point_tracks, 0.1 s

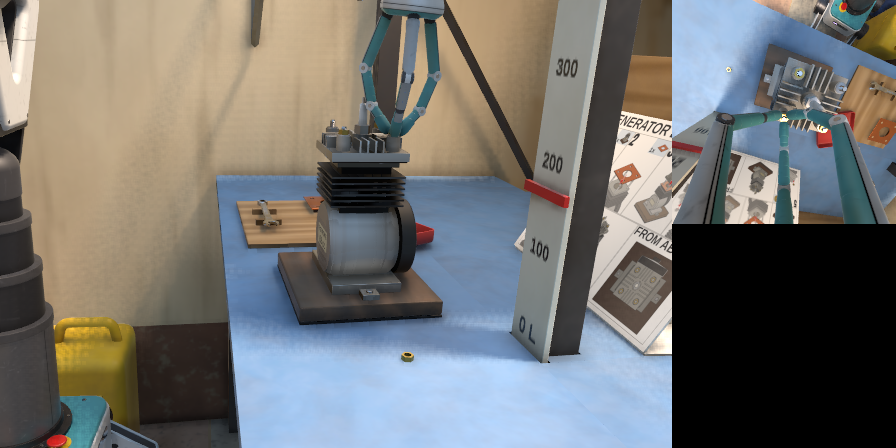R 79 -131 837, -11 94 33, -1 -33 94, 8, tips 0 -10 198, 9 6 199, -9 5 199. Camera 1121, 5 -96 -29
0: (406.6, 34.5, 0.798)
1: (394.6, 128.3, 0.824)
2: (392.5, 124.5, 0.850)
3: (0.000, -0.010, 0.198)
4: (0.009, 0.006, 0.199)
5: (-0.009, 0.005, 0.199)

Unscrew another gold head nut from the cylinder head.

0: (406.8, 34.8, 0.798)
1: (398.8, 128.2, 0.830)
2: (388.4, 125.1, 0.844)
3: (0.000, 0.001, 0.195)
4: (-0.005, -0.002, 0.193)
5: (0.005, -0.003, 0.193)
